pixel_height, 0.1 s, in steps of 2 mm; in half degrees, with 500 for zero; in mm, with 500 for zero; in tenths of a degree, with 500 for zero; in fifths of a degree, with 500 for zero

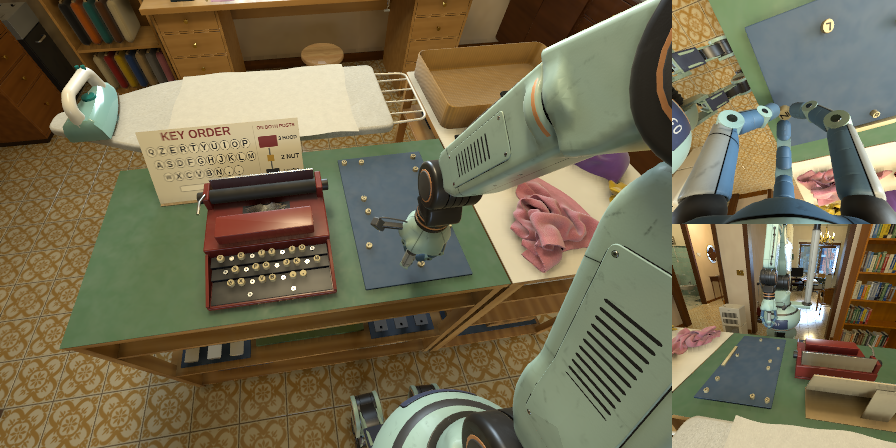R 168 589 312, 0 100 5, 61 -4 79, 14, tips 0 -14 147, 14 8 146, -13 7 146. Base. Head -8 56. Camera 1515, 0 83 56, 100 0 0

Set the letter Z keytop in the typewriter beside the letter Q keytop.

R395257463501470499497t500501499i498500500m502499499 B500500500 E500499
